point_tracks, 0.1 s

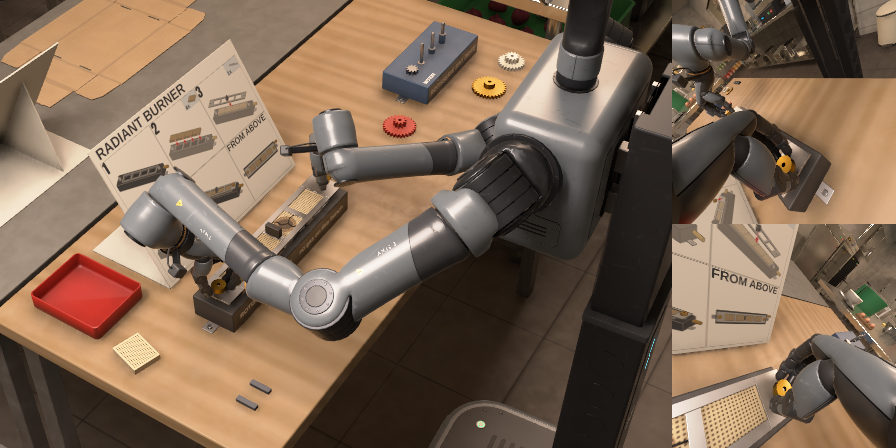R -29 -94 2100, 0 73 69, -9 -68 72, 21, tips 17 27 124, 25 65 125, 6 65 125, -13 40 66. L -206 107 1887, 0 73 69, -84 37 -39, 23, tips 17 -26 124, 25 -66 124, 6 -64 125, -13 -40 66. Camera 2277, 0 -73 -69
0: (319.8, 127.1, 2.018)
1: (321.4, 182.1, 2.085)
2: (319.7, 168.4, 2.115)
3: (0.017, 0.027, 0.124)
4: (0.025, 0.065, 0.125)
5: (0.006, 0.065, 0.125)
6: (-0.013, 0.040, 0.066)
10: (213.1, 235.0, 1.805)
11: (207.8, 288.6, 1.879)
12: (229.3, 279.0, 1.896)
13: (0.017, -0.026, 0.124)
14: (0.025, -0.066, 0.124)
15: (0.006, -0.064, 0.125)
16: (-0.013, -0.040, 0.066)

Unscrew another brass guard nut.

0: (320.0, 126.9, 2.019)
1: (321.5, 181.5, 2.087)
2: (319.9, 168.5, 2.115)
3: (0.017, 0.026, 0.124)
4: (0.025, 0.060, 0.125)
5: (0.006, 0.065, 0.124)
10: (213.4, 234.7, 1.805)
11: (208.7, 287.9, 1.880)
12: (228.8, 279.0, 1.896)
13: (0.017, -0.024, 0.124)
14: (0.025, -0.062, 0.124)
15: (0.006, -0.059, 0.125)
